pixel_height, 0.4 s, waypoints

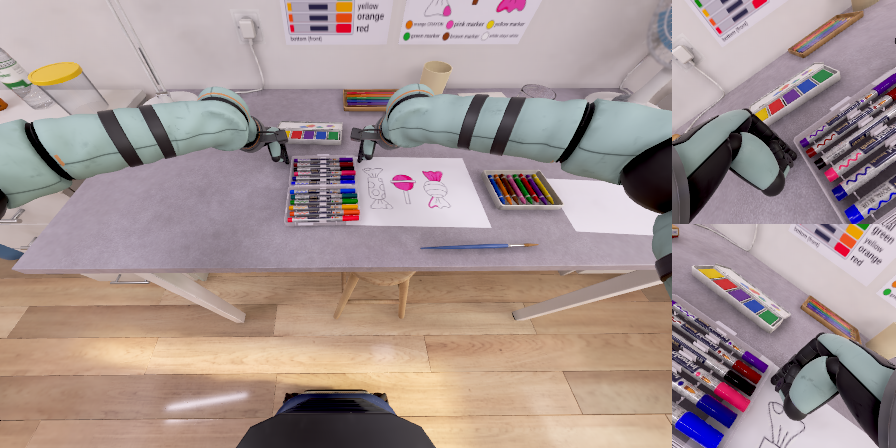R 61 372 433, -26 97 -1, -2 0 100, 0, tips 18 37 68, 15 40 105, 5 37 63. L -122 373 428, 26 97 0, 2 0 -100, 0, tips 18 -37 68, 14 -41 105, 5 -37 62. Base. Head 0 33. Camera 387, 0 84 55, 100 0 0

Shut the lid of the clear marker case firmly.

R360159014500499500500t500499500i500500500m500500501 L285160013t501500500i500500500m500500500 B500500500
